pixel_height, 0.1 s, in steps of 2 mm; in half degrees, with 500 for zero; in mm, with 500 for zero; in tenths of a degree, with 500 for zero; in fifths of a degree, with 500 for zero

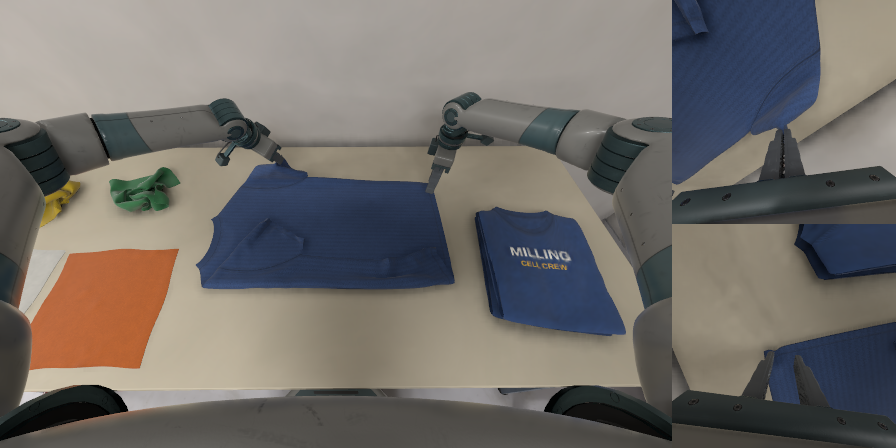R 301 649 602, 1 100 3, -38 3 -93, 36. L -179 593 658, 23 85 47, -82 -9 57, 3. Base. Head 0 55. Camera 1491, 0 82 57, 100 0 0

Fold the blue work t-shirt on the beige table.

R429182422498519501507 L277158449500500500497 B500500500
